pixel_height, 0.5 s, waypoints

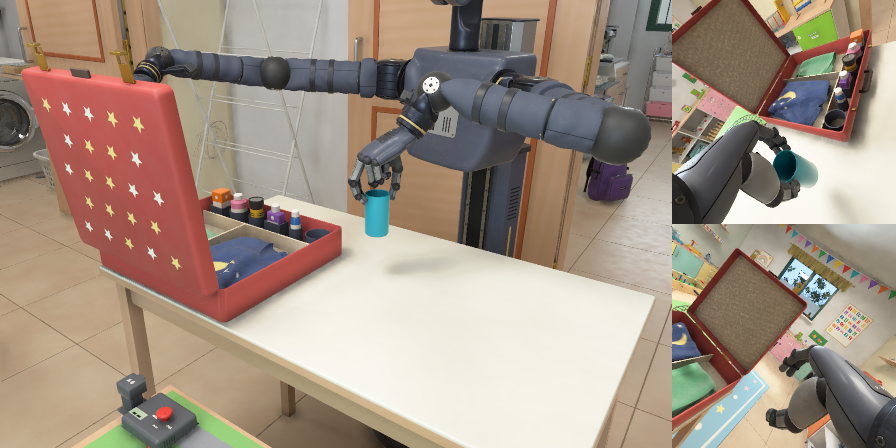R -481 270 1262, -12 87 -48, -22 -49 -84, 57, tips 15 11 125, 23 82 125, 7 83 125, -10 41 66, -21 39 59. L 78 357 1006, 0 100 0, 97 0 24, 42, tips 15 -17 124, 24 -73 125, 6 -75 125, -10 -42 56, -22 -42 51. Base. Camera 533, 0 38 92, 100 0 0

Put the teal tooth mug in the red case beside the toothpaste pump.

R128122262500500500501t500500500i500500500r500500500l500500500 L322187160500498501485t501491499i500504499m500505499r500500500l500500500 B500500500
